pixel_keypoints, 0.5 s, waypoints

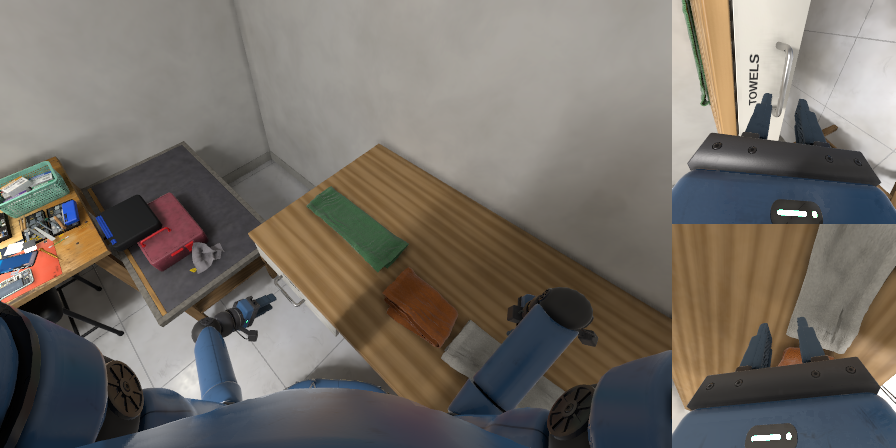R 460 260 697, 16 47 87, -33 86 -40, 38. L -228 269 933, 59 -14 79, -40 80 44, 34. Base. Head 3 54. Camera 1652, 0 -58 -81

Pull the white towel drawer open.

R699637501 L423622568 B500500500 E500500
